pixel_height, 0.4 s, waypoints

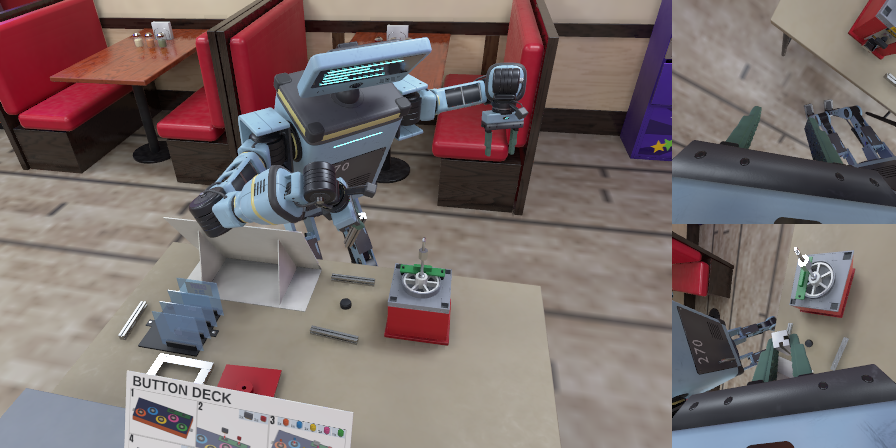R 20 707 995, 38 80 46, 21 41 -89, 18. L 463 729 1363, 1 99 -17, -100 0 -10, 62. Base. Camera 1074, -3 58 81, 100 5 0

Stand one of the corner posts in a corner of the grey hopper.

R377213342478443476484 L499150344 B500500500
